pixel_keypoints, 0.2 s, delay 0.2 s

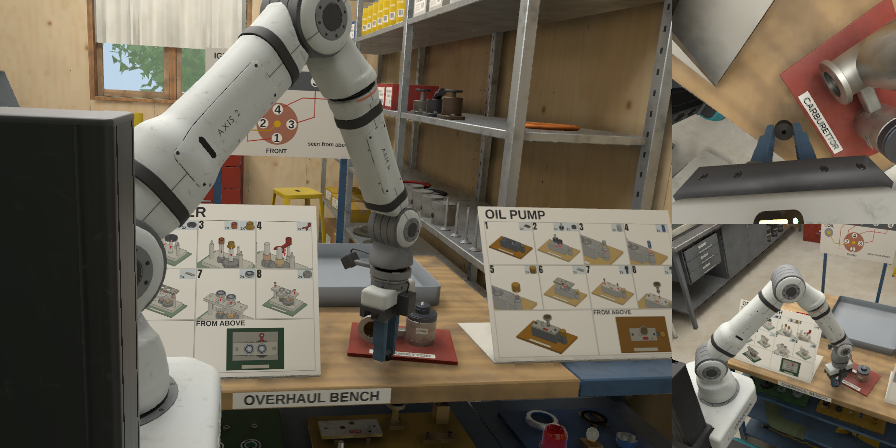R 85 220 1053, -6 98 21, 55 -15 82, 25. Base. Camera 476, 5 -97 -22

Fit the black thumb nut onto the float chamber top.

R576527545566627547576617541 B500500500
